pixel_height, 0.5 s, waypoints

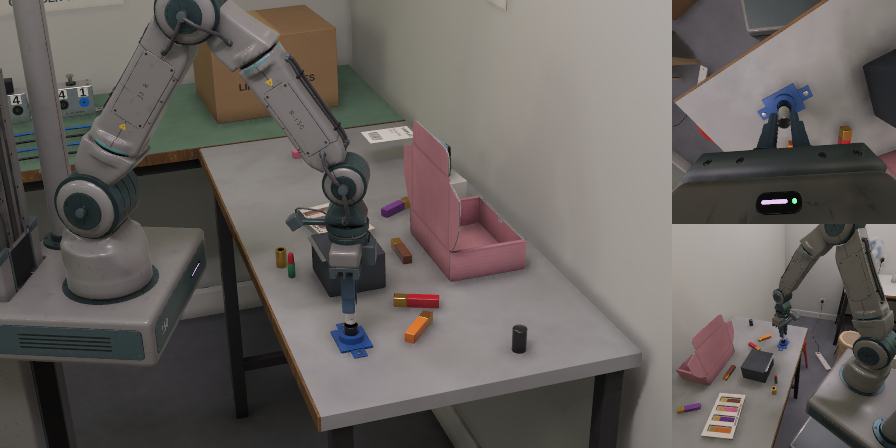R -9 866 1482, -1 100 0, 13 0 99, 17. Base. Camera 941, -2 44 90, 100 4 0

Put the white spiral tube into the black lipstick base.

R349305067500500499495 B500500500
